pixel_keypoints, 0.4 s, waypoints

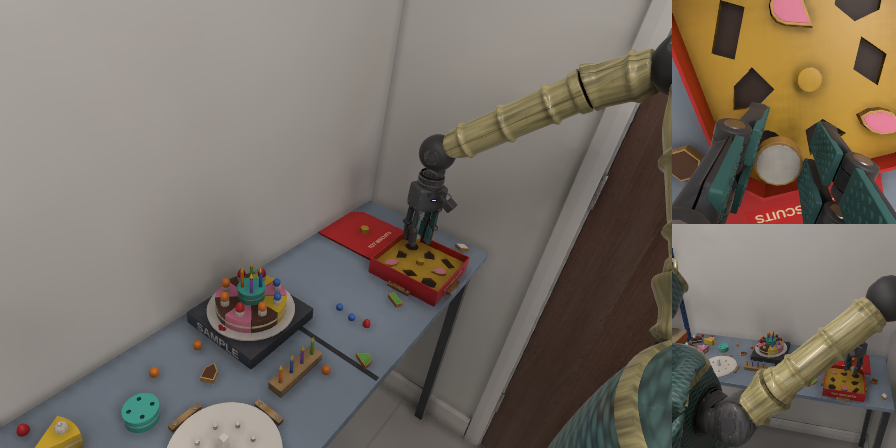R 214 28 1175, -11 84 53, -93 10 -35, 34. Base. Camera 714, 10 -84 -53

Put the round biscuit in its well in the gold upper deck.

R589458518583515512577517523 B500500500
